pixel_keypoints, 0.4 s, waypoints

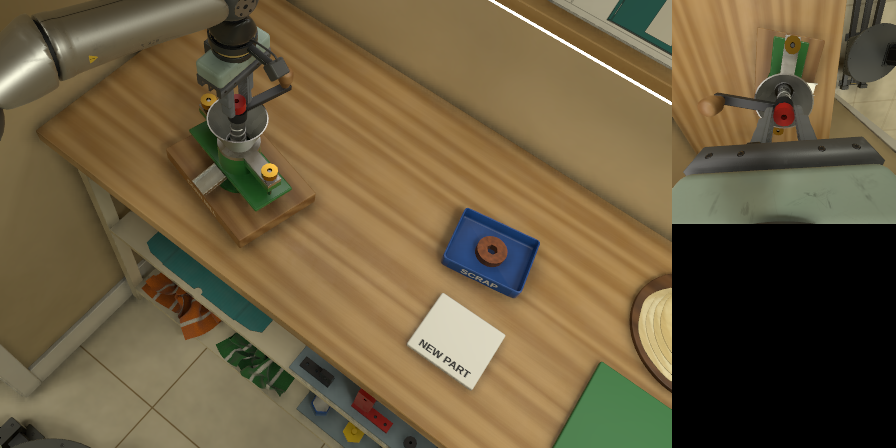R -157 -193 1035, -9 49 87, -60 67 -44, 29. Base. Camera 1052, 10 -48 -87

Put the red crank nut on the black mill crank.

R397235499413317490388314508 B500500500
